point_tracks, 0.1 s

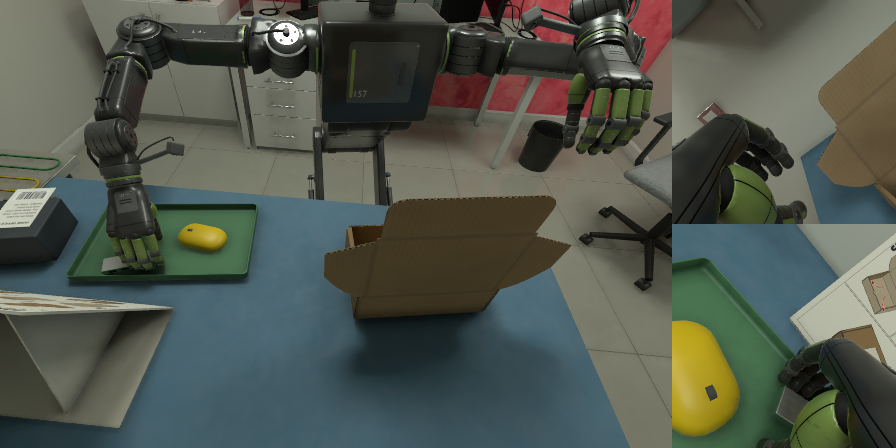R -366 49 682, -4 69 73, 32 70 -64, 57, tips 15 11 124, 21 83 125, 4 82 125, -12 83 122, -27 85 109. L 364 -124 500, -10 92 37, 12 -36 92, 33, tips 15 -23 124, 21 -71 126, 4 -71 126, -13 -72 122, -27 -74 109. Base. Camera 1367, 4 -68 -73
0: (132.6, 204.3, 0.594)
1: (156.8, 233.5, 0.706)
2: (155.8, 261.3, 0.657)
3: (0.015, 0.011, 0.124)
4: (0.021, 0.083, 0.125)
5: (0.004, 0.082, 0.125)
6: (-0.012, 0.083, 0.122)
7: (-0.027, 0.085, 0.109)
10: (610.3, 51.4, 0.455)
11: (568.3, 138.2, 0.525)
12: (587.9, 143.0, 0.476)
13: (0.015, -0.023, 0.124)
14: (0.021, -0.071, 0.126)
15: (0.004, -0.071, 0.126)
16: (-0.013, -0.072, 0.122)
17: (-0.027, -0.074, 0.109)
base: (0.000, 0.000, 0.000)

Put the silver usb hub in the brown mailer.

0: (130.0, 201.0, 0.600)
1: (151.8, 231.1, 0.710)
2: (156.2, 257.1, 0.664)
4: (0.021, 0.084, 0.125)
5: (0.004, 0.083, 0.125)
7: (-0.028, 0.086, 0.109)
10: (610.4, 51.5, 0.455)
11: (568.2, 138.3, 0.525)
12: (587.9, 143.1, 0.476)
13: (0.015, -0.023, 0.125)
17: (-0.027, -0.073, 0.109)
